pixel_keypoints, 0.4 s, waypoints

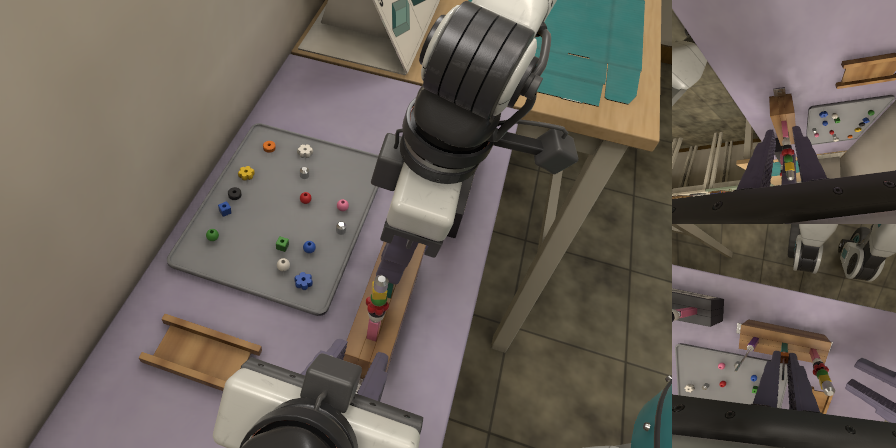R 58 40 596, -14 57 81, -28 76 -59, 12. L 19 125 527, 22 -9 97, -94 -28 19, 28. Base. Camera 605, 3 -61 -79

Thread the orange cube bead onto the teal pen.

R586452504561533511550587496 L489785500 B500500500
